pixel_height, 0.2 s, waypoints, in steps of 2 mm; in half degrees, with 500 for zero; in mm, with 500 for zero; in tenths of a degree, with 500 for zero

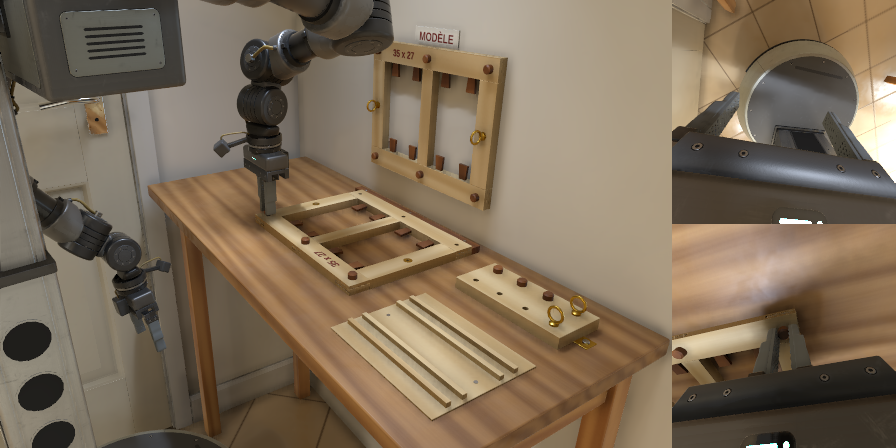R -140 433 1064, 0 100 0, -54 0 84, 14. L -413 730 1035, 18 98 -4, 63 -15 -77, 110. Base. Camera 1270, 0 41 91, 100 0 0

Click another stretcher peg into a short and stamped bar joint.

R267209415500500500486 L149335270 B500500500
